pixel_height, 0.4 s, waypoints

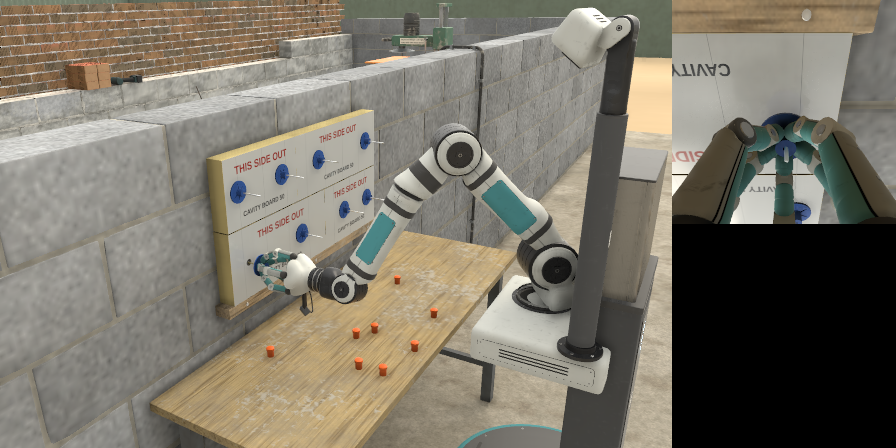R -195 642 1405, -85 0 53, -31 -81 -50, 14, tips 0 -14 146, 14 -5 146, 10 13 146, -9 13 146, -13 -4 145. Base. Camera 882, -1 35 94, 100 2 0

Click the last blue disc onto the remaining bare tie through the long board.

R252262240500500500486t500519488i476510482m483477481r518480482l522505485
